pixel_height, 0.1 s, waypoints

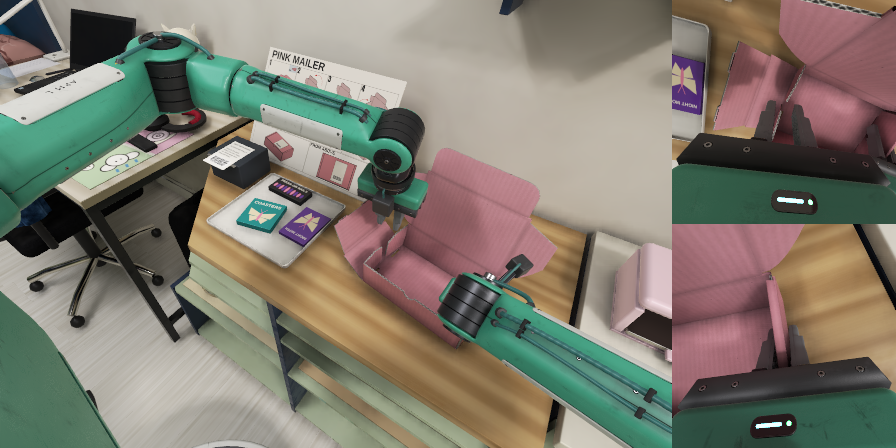R 276 554 341, 43 78 45, 72 1 -70, 14. L 110 458 482, 10 97 22, 86 3 -50, 22. Base. Camera 575, 1 70 72, 100 -1 0

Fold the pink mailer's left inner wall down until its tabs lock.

R478314001502502494499 L367201141482520511536 B500500500
